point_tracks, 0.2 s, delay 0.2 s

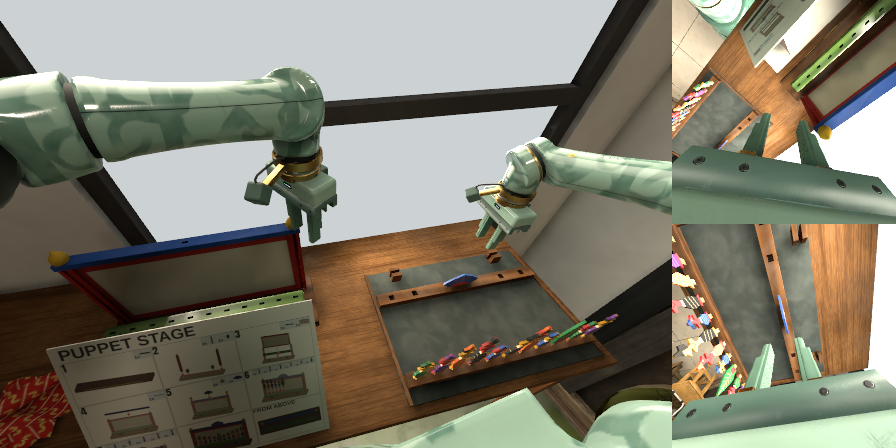R 367 35 632, -1 72 69, -20 -68 71, 30. L -55 8 464, -1 72 70, -72 -48 49, 37. Base. Camera 689, 0 -72 -69
0: (509.0, 198.7, 0.549)
1: (492.4, 245.1, 0.614)
2: (479.7, 230.3, 0.650)
10: (298.4, 169.6, 0.380)
11: (294.2, 219.9, 0.478)
12: (315.4, 235.6, 0.450)
base: (0.000, 0.000, 0.000)

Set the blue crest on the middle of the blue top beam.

0: (489.3, 230.6, 0.617)
1: (476.6, 269.3, 0.682)
2: (465.9, 254.7, 0.717)
10: (298.4, 169.6, 0.380)
11: (294.2, 219.9, 0.478)
12: (315.4, 235.5, 0.450)
